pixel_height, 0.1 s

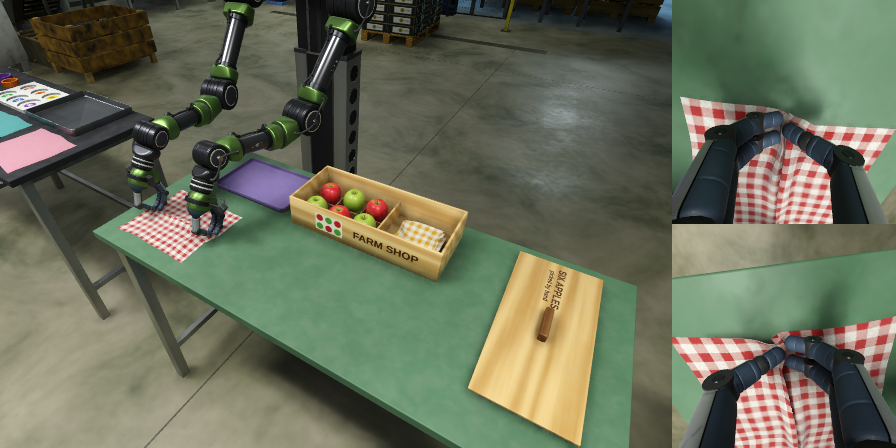R -577 759 995, 2 100 2, 55 -3 83, 0, tips 0 -8 140, 12 10 143, -12 8 143. L -370 758 874, 1 100 2, -50 2 -86, 0, tips 0 7 140, 12 -10 143, -12 -10 143. Base. Camera 772, 0 64 77, 100 0 0

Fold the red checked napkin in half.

R154207012501500500503t500497503i500502502m500503502 L210232013501500499503t500504503i500500501m500499501 B500500500
